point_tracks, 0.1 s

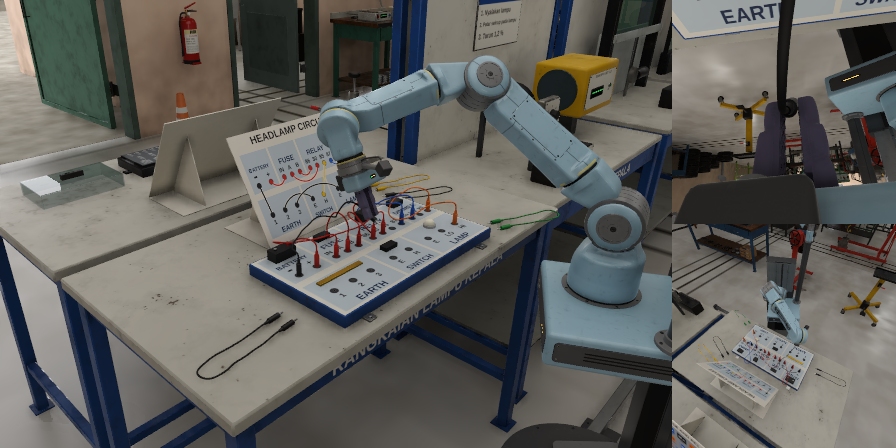R 69 -24 1211, 33 93 16, 60 -33 72, 10. Base. Camera 666, 0 -90 -43
0: (349.3, 157.5, 1.192)
1: (363.6, 213.9, 1.200)
2: (371.8, 209.3, 1.222)
base: (0.000, 0.000, 0.000)

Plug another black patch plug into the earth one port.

0: (350.6, 162.5, 1.162)
1: (354.2, 220.3, 1.191)
2: (360.2, 217.3, 1.205)
